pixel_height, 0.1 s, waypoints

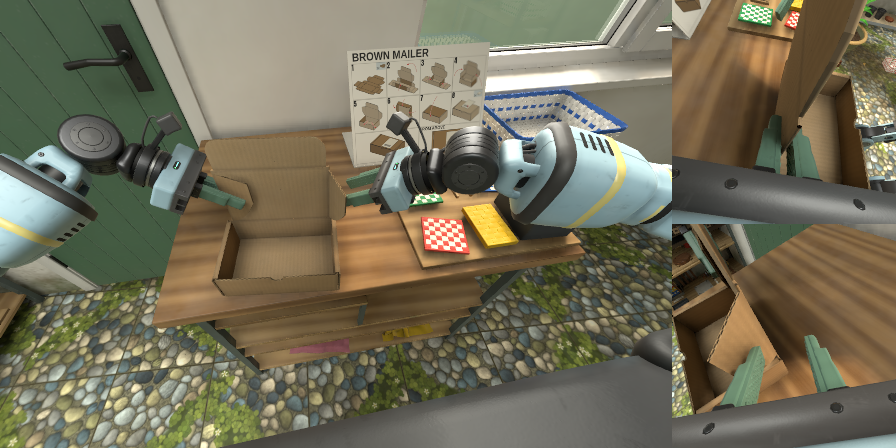R 25 342 361, -77 56 30, 36 0 93, 43. L -180 344 342, 82 57 4, 6 0 -100, 8. Base. Head -10 50. Camera 473, 0 77 64, 100 0 0

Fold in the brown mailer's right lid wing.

R340191131500476500501 L238198130500498500492 B500500500 E501499
